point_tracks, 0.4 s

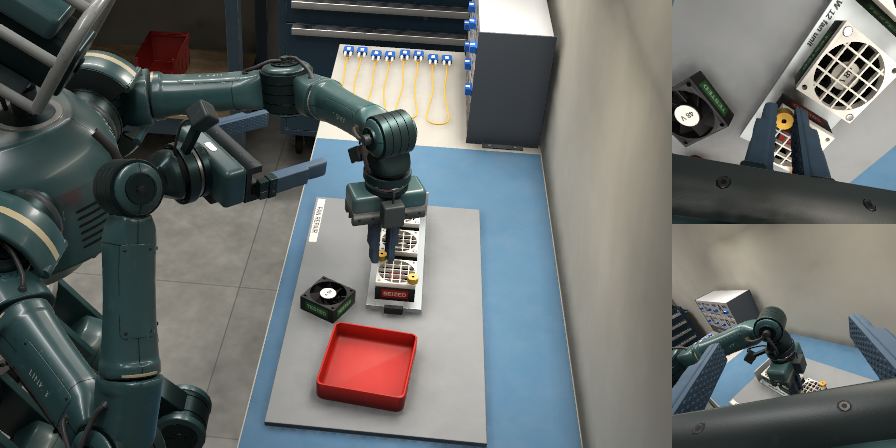R -60 -97 1109, 79 -28 55, 60 54 -59, 110. L 70 44 1417, -3 82 58, 97 -12 22, 14. Base. Camera 917, 2 -82 -58
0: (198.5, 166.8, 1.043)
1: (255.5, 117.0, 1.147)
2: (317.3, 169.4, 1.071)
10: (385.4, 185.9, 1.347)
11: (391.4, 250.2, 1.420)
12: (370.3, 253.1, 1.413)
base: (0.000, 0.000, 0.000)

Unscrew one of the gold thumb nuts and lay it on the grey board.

10: (385.3, 186.1, 1.348)
11: (396.5, 250.7, 1.420)
12: (365.1, 252.7, 1.414)
